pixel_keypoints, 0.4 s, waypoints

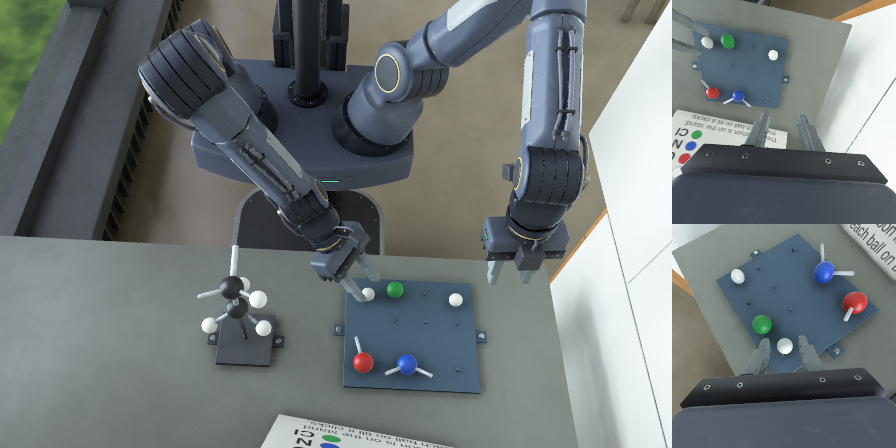R 58 118 1101, 51 71 48, -54 71 -46, 40. L 271 80 901, 1 63 78, 100 -3 1, 40. Base. Camera 1043, 3 -53 -85

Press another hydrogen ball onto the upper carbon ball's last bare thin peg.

R500536516 L690504500 B500500500
